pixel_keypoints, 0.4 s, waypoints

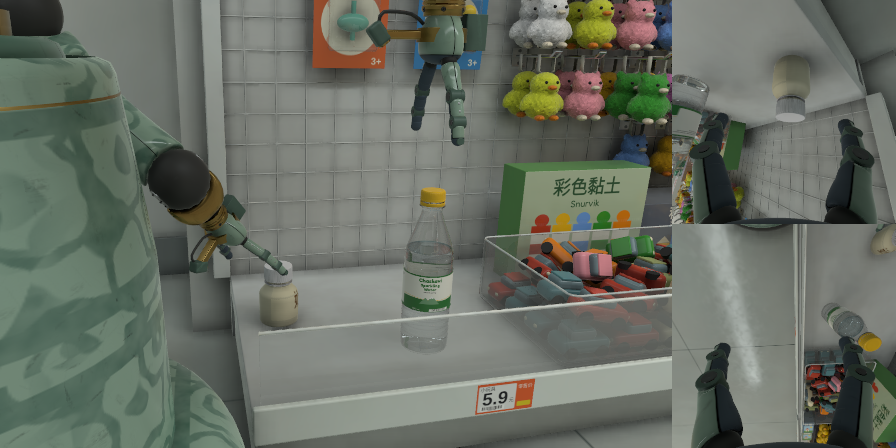R 92 -89 529, -2 96 29, -23 -28 93, 83, tips 0 -50 96, 0 49 97. L -109 50 759, 37 58 73, -81 -18 56, 83, tips 0 50 96, 0 -49 96. Camera 382, 2 -96 -29

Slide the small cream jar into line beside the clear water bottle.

R607149500621366500578345500 L368478506385547504444571511t500500500i500500500
